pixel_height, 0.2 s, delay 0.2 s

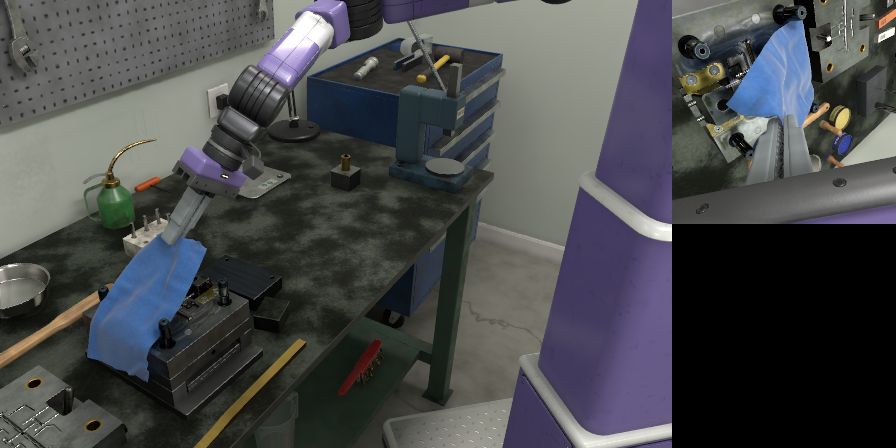R -255 511 828, -53 79 -29, -46 -56 -68, 4. Camera 734, 1 51 86, 100 -1 0

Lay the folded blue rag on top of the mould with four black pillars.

R191251175516500489496
